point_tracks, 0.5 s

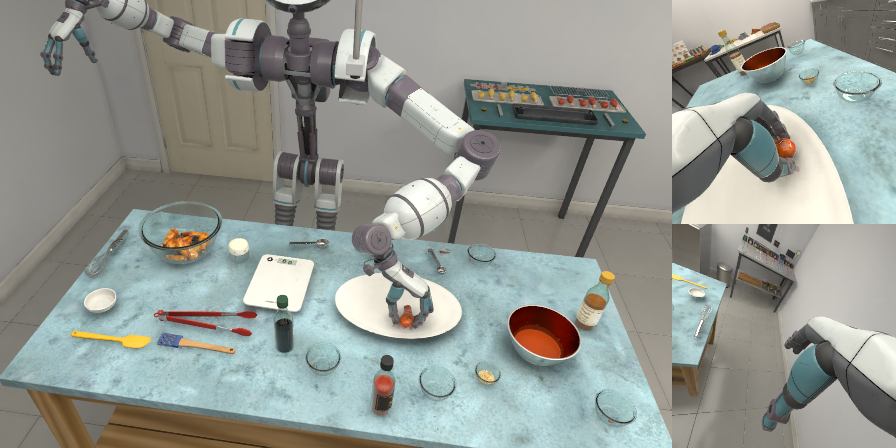R -878 -537 1665, -3 80 60, -54 49 -68, 119, tips 21 -14 152, 30 130 154, 6 130 155. L 194 262 1362, -5 91 41, -99 -9 9, 31, tips 22 -31 153, 30 -82 154, 6 -83 153. Base. Camera 1060, 3 -79 -61
0: (62.9, 25.9, 1.593)
1: (91.7, 57.5, 1.712)
2: (54.5, 68.8, 1.618)
3: (0.021, -0.014, 0.152)
4: (0.030, 0.130, 0.154)
5: (0.006, 0.130, 0.155)
10: (410.6, 280.5, 1.313)
11: (396.4, 317.2, 1.365)
12: (415.1, 319.3, 1.360)
13: (0.022, -0.031, 0.153)
14: (0.030, -0.082, 0.154)
15: (0.006, -0.083, 0.153)
base: (0.000, 0.000, 0.000)

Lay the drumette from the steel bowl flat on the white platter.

0: (62.8, 25.8, 1.593)
1: (91.7, 57.4, 1.712)
2: (54.4, 68.8, 1.617)
10: (410.5, 281.0, 1.314)
11: (395.2, 317.5, 1.366)
12: (415.7, 319.8, 1.361)
13: (0.021, -0.028, 0.153)
14: (0.030, -0.085, 0.154)
15: (0.006, -0.086, 0.154)
